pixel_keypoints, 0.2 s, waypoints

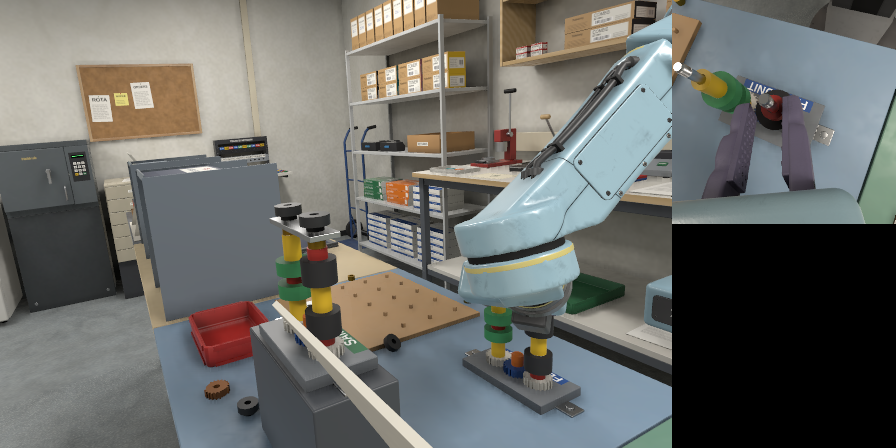R 244 95 519, 50 39 77, 83 5 -56, 22. Camera 344, -8 -97 -22

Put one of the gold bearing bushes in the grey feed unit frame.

R691536488687603481727612480
